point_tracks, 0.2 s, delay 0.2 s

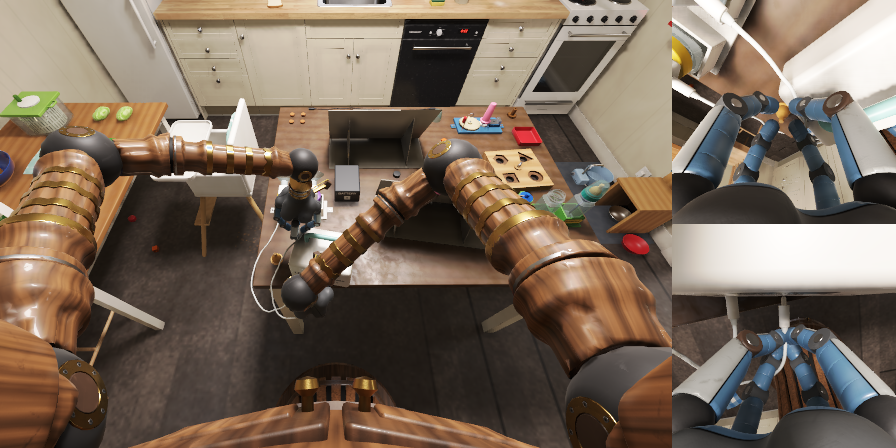R -66 232 924, 6 27 96, 55 79 -26, 0, tips 0 -6 179, 10 1 179, 0 11 180, -10 2 181. L -130 11 949, -16 56 81, 98 14 10, 25, tips 0 22 178, 23 0 179, 0 -23 179, -23 0 179. Base. Head 0 57. Camera 938, 0 -54 -84
0: (308.8, 294.5, 0.809)
1: (312.5, 293.2, 0.927)
2: (315.8, 298.6, 0.922)
3: (0.000, -0.006, 0.179)
4: (0.010, 0.001, 0.179)
5: (0.000, 0.011, 0.180)
6: (-0.010, 0.002, 0.181)
10: (297.3, 204.0, 0.851)
11: (302.2, 227.5, 0.951)
12: (288.3, 225.5, 0.946)
13: (0.000, 0.022, 0.178)
14: (0.023, 0.000, 0.179)
15: (0.000, -0.023, 0.179)
16: (-0.023, 0.000, 0.179)
base: (0.000, 0.000, 0.000)
head: (0.001, 0.999)

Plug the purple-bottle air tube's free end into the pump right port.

0: (309.4, 292.0, 0.812)
1: (313.0, 291.1, 0.929)
2: (316.4, 296.5, 0.924)
3: (0.000, 0.018, 0.162)
4: (-0.025, 0.000, 0.153)
5: (0.000, -0.026, 0.153)
6: (0.029, 0.000, 0.151)
10: (297.7, 205.8, 0.858)
11: (304.0, 229.1, 0.959)
12: (286.2, 226.4, 0.952)
13: (0.000, 0.036, 0.184)
14: (0.022, 0.000, 0.179)
15: (0.000, -0.023, 0.178)
head: (-0.002, 0.999)
